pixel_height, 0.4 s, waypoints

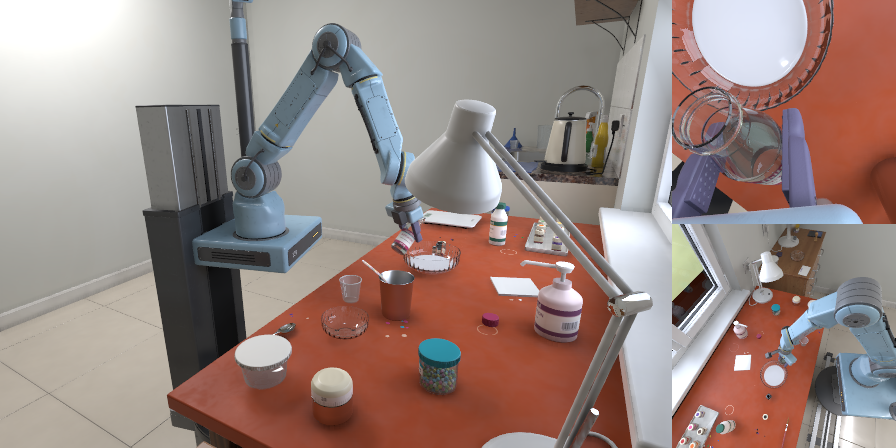R 201 326 983, 30 94 13, 48 -3 -88, 42. Base. Camera 446, -1 28 96, 100 2 0

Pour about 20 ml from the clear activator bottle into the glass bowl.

R416238112491500516494 B500500500
